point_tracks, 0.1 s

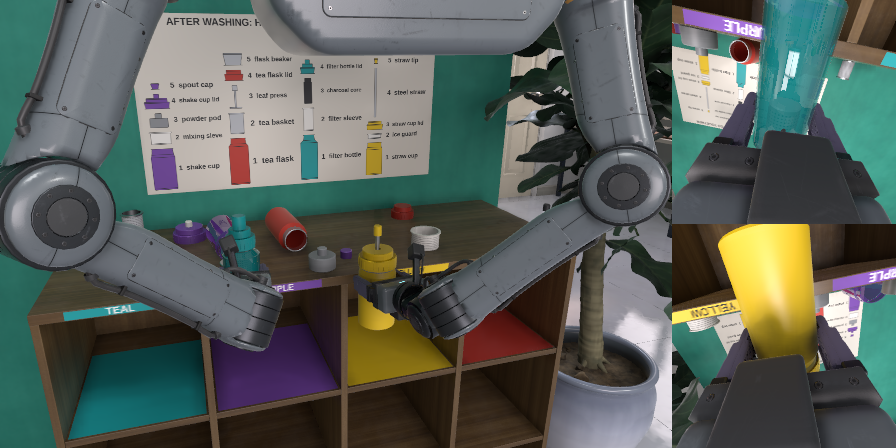R 85 115 1022, -37 -16 92, -93 12 -35, 75. L -175 94 935, -18 -17 97, -98 6 -17, 66. Base. Camera 1354, 0 -95 -32
0: (405.8, 296.1, 0.912)
1: (397.0, 275.3, 1.039)
2: (355.1, 282.9, 1.005)
10: (241.5, 292.8, 0.819)
11: (217.9, 274.9, 0.927)
12: (264.7, 271.2, 0.942)
base: (0.000, 0.000, 0.000)

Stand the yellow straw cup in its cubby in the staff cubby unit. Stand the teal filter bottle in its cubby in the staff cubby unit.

0: (405.3, 305.8, 0.918)
1: (394.5, 284.2, 1.043)
2: (357.2, 291.3, 1.013)
10: (242.3, 303.7, 0.825)
11: (221.4, 284.3, 0.935)
12: (262.6, 280.9, 0.948)
